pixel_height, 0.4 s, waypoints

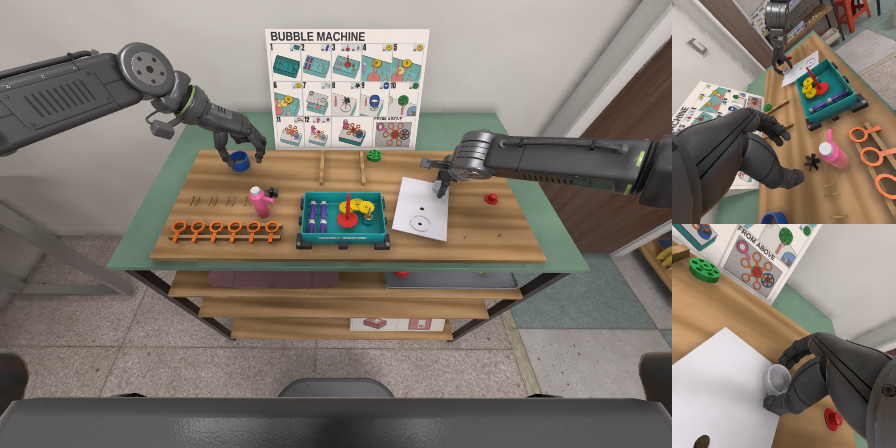R 265 481 459, 0 100 0, 32 0 95, 47, tips 12 10 105, 19 69 106, 6 69 105, -9 34 55, -18 33 50. L -189 363 423, 0 100 0, -95 0 -31, 42, tips 13 -12 105, 20 -66 105, 6 -67 105, -8 -33 55, -18 -33 50. Base. Head 0 54. Camera 523, 0 82 58, 100 0 0

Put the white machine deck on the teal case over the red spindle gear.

R440185040500500500486t500507500i500492500m500491500r500500499l500500500 L243158160500500500501t500500500i500500500l500500500 B500500500
